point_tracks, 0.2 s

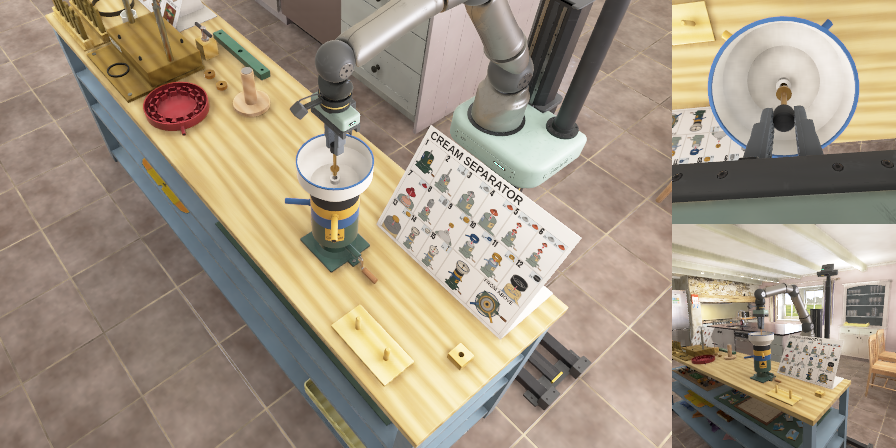R -2 -174 1228, 0 60 80, -62 -63 47, 20. Base. Camera 2049, 0 -60 -80
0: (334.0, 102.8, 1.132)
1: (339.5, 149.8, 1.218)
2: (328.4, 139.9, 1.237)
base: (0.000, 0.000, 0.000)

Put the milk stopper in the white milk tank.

0: (334.0, 105.8, 1.138)
1: (336.8, 149.9, 1.229)
2: (331.1, 144.8, 1.238)
